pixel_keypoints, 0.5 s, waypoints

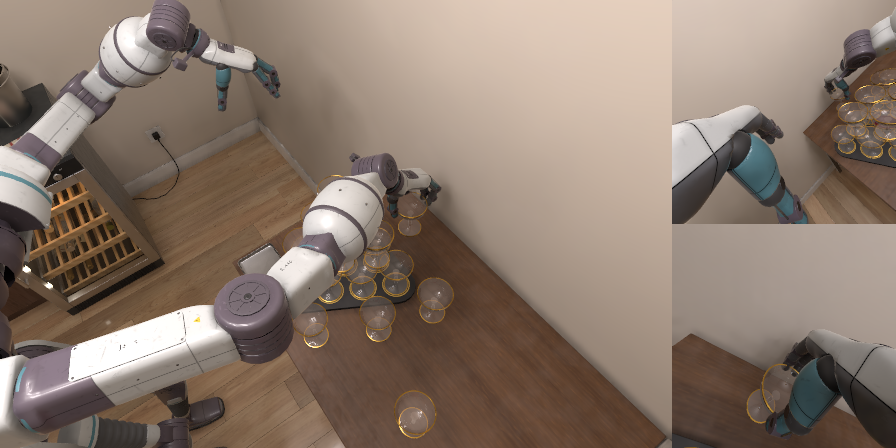R 205 -54 1217, 11 58 81, 87 -44 20, 78, tips 22 9 153, 30 108 155, 6 107 155. L -227 -327 1144, 11 57 81, -95 30 -8, 119, tips 21 13 152, 30 -130 154, 6 -130 154. Camera 1123, -11 -57 -81

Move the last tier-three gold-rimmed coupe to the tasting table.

R574433513560485514584466511t501512500i499492500m500495500 L399250500
